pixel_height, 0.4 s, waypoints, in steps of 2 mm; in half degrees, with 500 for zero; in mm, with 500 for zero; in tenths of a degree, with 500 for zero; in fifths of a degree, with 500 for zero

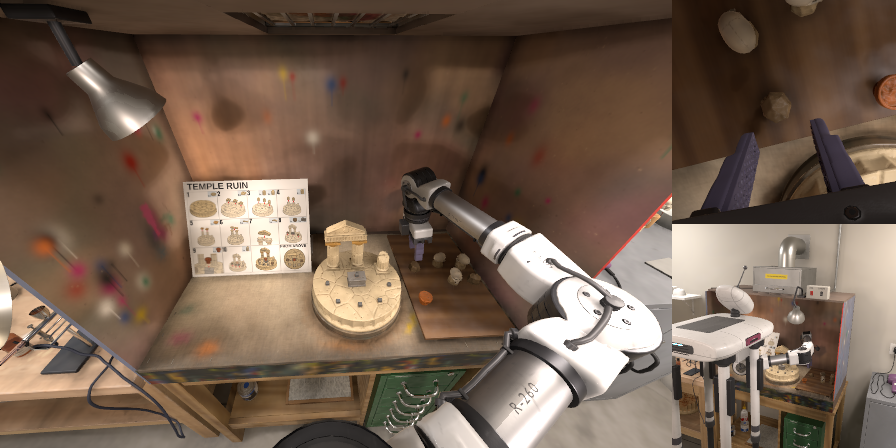R 239 463 493, 17 98 -1, 1 -1 -100, 44. Base. Head -2 36. Camera 1434, 0 59 80, 100 0 0

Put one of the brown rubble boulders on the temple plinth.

R415251481501493497500 B500500500
